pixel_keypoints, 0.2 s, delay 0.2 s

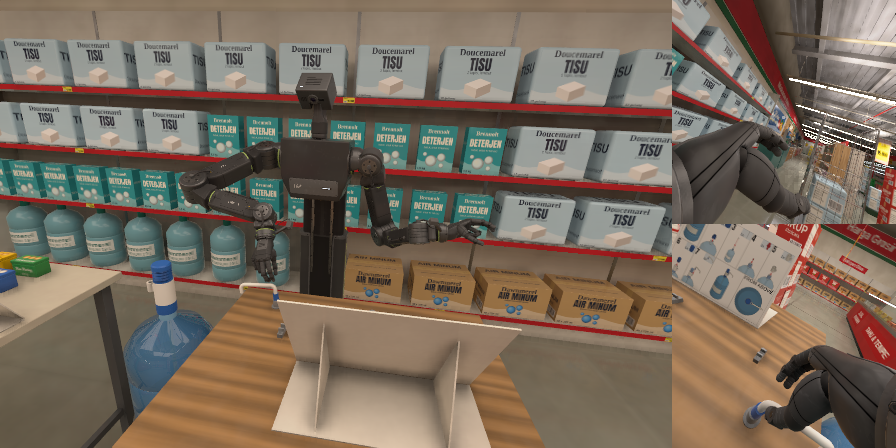R -199 162 986, 21 94 26, -14 29 -95, 31, tips 13 18 105, 20 61 105, 5 62 105, -8 34 56, -17 33 50. L 464 35 965, 72 40 -58, -68 60 -43, 60, tips 13 -3 105, 20 -76 105, 6 -76 106, -8 -34 55, -17 -32 50. Base. Camera 574, 5 -95 -30

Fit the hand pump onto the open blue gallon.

R427542513439589506435597519t500506500i500492500m500492500r500499500l500500500 L612493500641528498655503502t500500500i500500500m500501500r500500500l500499500 B500500500
